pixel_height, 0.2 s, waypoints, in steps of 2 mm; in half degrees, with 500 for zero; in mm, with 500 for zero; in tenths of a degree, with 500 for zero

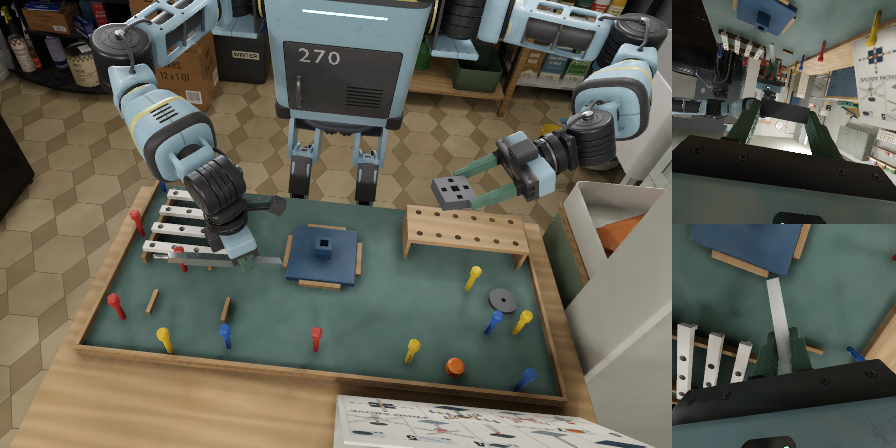R -125 697 511, 12 99 5, 46 -1 -89, 15. L 259 524 555, -89 40 -21, 22 0 -97, 57. Base. Camera 1630, 5 75 66, 100 -7 0

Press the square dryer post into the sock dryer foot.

R259247476487477520492 L468187553500500500487 B500500500
